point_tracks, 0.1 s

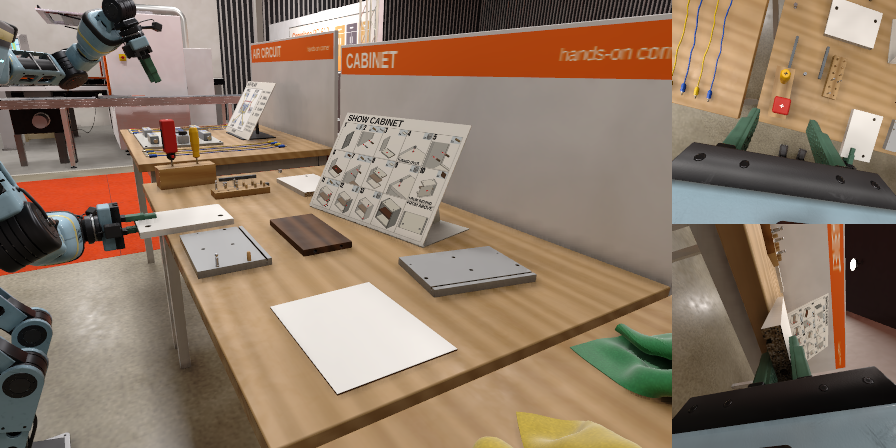R -481 -8 1131, 87 -16 47, 1 -94 -33, 16. L -578 -464 1375, 29 82 48, 52 29 -80, 66. Base. Camera 1139, 1 -94 -33
0: (99.5, 227.2, 1.074)
1: (152.0, 226.3, 1.136)
2: (150.2, 213.3, 1.125)
10: (133.9, 38.4, 1.317)
11: (156.0, 77.5, 1.341)
12: (151.0, 77.0, 1.410)
base: (0.000, 0.000, 0.000)

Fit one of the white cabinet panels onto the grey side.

0: (99.0, 226.4, 1.073)
1: (151.1, 222.7, 1.133)
2: (150.1, 215.4, 1.127)
10: (133.8, 38.4, 1.317)
11: (155.9, 77.5, 1.341)
12: (150.9, 77.1, 1.410)
